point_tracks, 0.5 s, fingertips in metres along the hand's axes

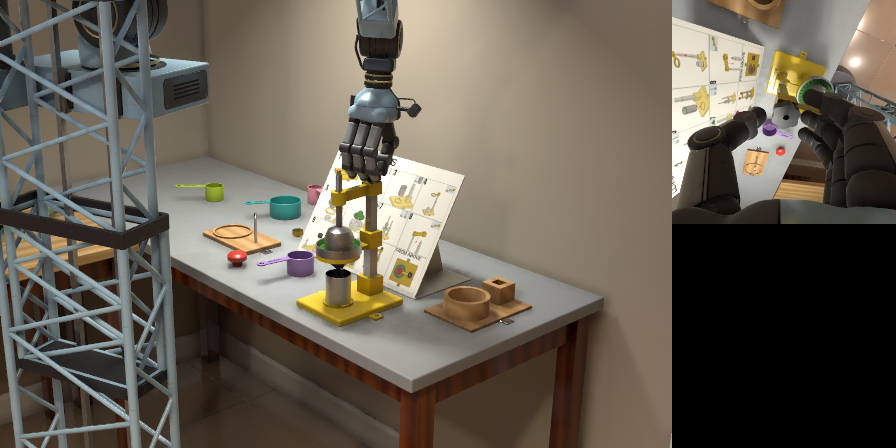R 80 -120 2057, -5 96 27, -58 19 -79, 47, tips 0 -36 176, 30 33 178, 0 34 178, -30 33 178. Base. Camera 851, 1 -95 -32
0: (375.5, 112.0, 2.024)
1: (380.4, 165.0, 2.083)
2: (363.5, 169.5, 2.031)
3 thumb: (0.000, -0.036, 0.176)
4 index: (0.030, 0.033, 0.178)
5 middle: (0.000, 0.034, 0.178)
6 ring: (-0.030, 0.033, 0.178)
base: (0.000, 0.000, 0.000)

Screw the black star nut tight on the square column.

0: (370.8, 112.2, 2.024)
1: (365.6, 164.5, 2.087)
2: (376.3, 170.5, 2.026)
5 middle: (0.000, 0.033, 0.178)
6 ring: (-0.030, 0.033, 0.177)
